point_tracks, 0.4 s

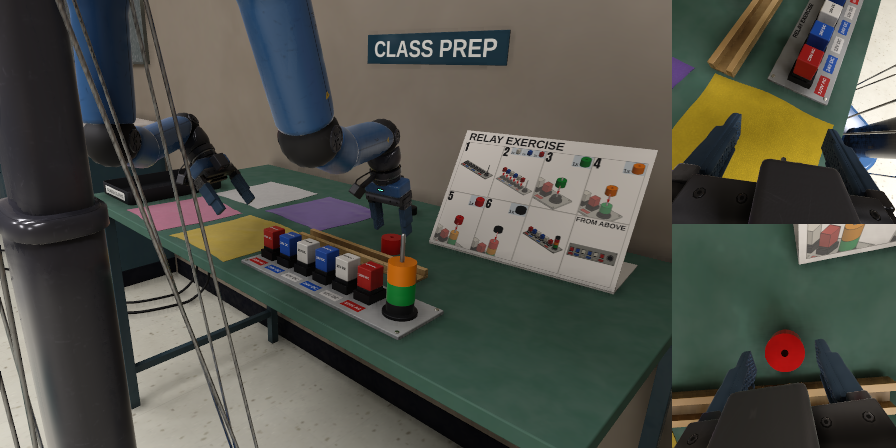R 132 5 1172, 16 86 49, 75 21 -63, 69. L -244 -51 1199, 57 82 -9, -51 27 -82, 94. Base. Camera 436, 1 -95 -31
0: (385.7, 179.2, 1.114)
1: (376.2, 221.3, 1.200)
2: (407.5, 229.5, 1.145)
10: (206.0, 161.3, 1.210)
11: (216.6, 207.3, 1.153)
12: (249.0, 196.3, 1.246)
base: (0.000, 0.000, 0.000)

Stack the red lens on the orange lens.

0: (385.5, 192.7, 1.124)
1: (376.6, 233.6, 1.210)
2: (406.5, 242.1, 1.156)
10: (206.0, 161.3, 1.210)
11: (216.6, 207.3, 1.153)
12: (248.9, 196.2, 1.246)
